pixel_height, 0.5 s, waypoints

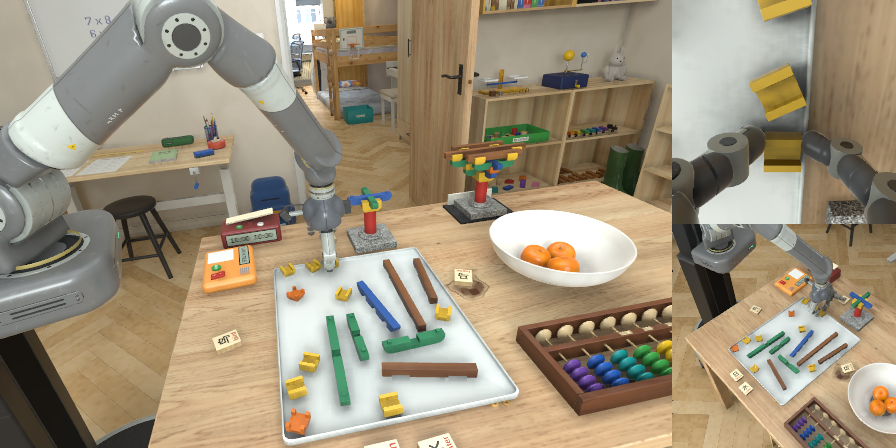R -58 520 845, -1 100 4, -14 -4 99, 25, tips 0 -26 176, 30 122 159, 0 23 178, -30 122 159. Base. Camera 552, -3 45 89, 100 7 0

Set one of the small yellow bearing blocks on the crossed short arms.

R326251050500500500484t500516494i500485511m500474490r500485511 B500500500
